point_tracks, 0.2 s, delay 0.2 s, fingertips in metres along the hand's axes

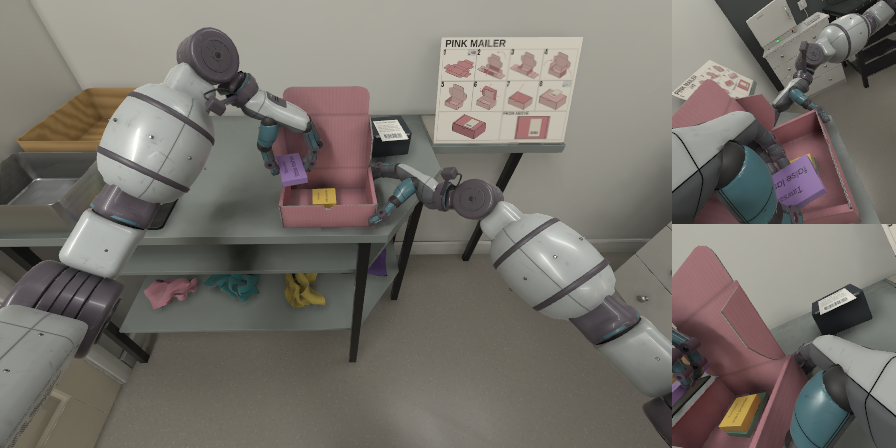R 79 -70 756, -89 34 31, -4 -73 68, 119, tips 21 -26 145, 31 142 146, 7 136 152. L -97 -132 681, 1 70 72, -96 20 -18, 49, tips 21 -19 153, 30 -89 154, 6 -89 154. Base. Head 0 46. Camera 526, 0 -70 -72
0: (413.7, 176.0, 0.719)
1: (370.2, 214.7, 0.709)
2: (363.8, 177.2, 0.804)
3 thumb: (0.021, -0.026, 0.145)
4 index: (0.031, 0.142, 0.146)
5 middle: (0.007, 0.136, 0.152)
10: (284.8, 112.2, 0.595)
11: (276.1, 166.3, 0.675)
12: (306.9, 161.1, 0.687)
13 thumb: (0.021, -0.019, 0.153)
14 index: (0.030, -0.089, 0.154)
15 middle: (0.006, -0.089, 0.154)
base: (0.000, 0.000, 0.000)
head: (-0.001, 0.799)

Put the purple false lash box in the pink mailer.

0: (413.8, 176.1, 0.719)
1: (370.3, 214.7, 0.708)
2: (364.0, 177.4, 0.804)
3 thumb: (0.020, -0.023, 0.146)
4 index: (0.030, 0.135, 0.149)
5 middle: (0.006, 0.127, 0.154)
10: (318.8, 132.2, 0.631)
11: (309.8, 179.1, 0.717)
12: (333.0, 178.3, 0.718)
13 thumb: (0.022, -0.033, 0.151)
14 index: (0.030, -0.081, 0.153)
15 middle: (0.006, -0.085, 0.153)
head: (0.001, 0.797)
